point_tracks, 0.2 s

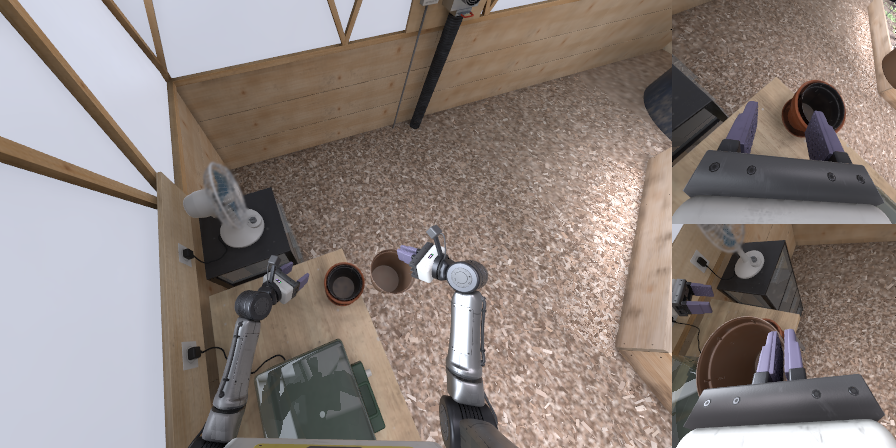R 199 86 659, -64 -21 73, 69 -58 44, 7. L -128 163 736, 53 -31 79, 81 45 -37, 60. Base. Head 1 64. Camera 1005, 0 -44 -90
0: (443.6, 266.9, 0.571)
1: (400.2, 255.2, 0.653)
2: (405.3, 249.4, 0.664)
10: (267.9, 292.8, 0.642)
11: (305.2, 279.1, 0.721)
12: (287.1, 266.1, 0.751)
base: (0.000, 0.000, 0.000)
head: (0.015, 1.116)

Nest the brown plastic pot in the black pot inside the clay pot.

0: (433.3, 269.1, 0.580)
1: (392.7, 255.8, 0.665)
2: (397.6, 251.0, 0.675)
10: (267.9, 292.7, 0.642)
11: (305.3, 279.1, 0.721)
12: (287.1, 266.1, 0.751)
head: (0.017, 1.113)
